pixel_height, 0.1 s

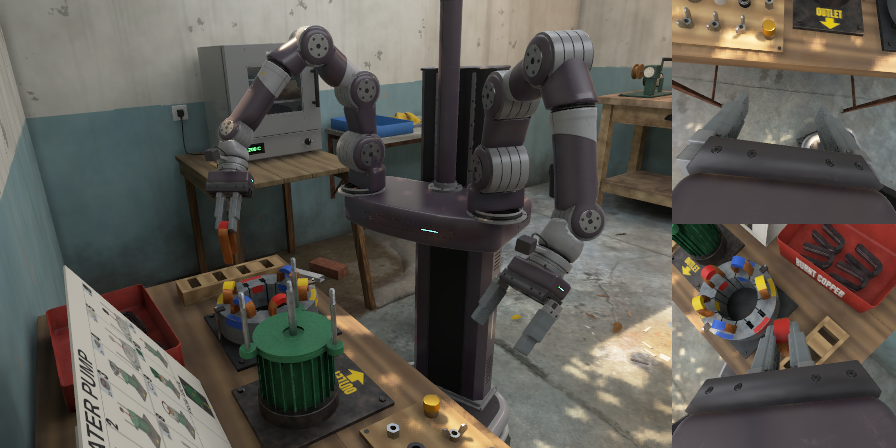R -257 357 984, -7 79 -61, -99 -1 11, 18. L 255 456 690, -60 75 -27, -40 2 92, 94. Base. Camera 532, -2 35 94, 100 5 0

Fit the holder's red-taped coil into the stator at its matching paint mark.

R230226176503518499482 L500329077500500500500
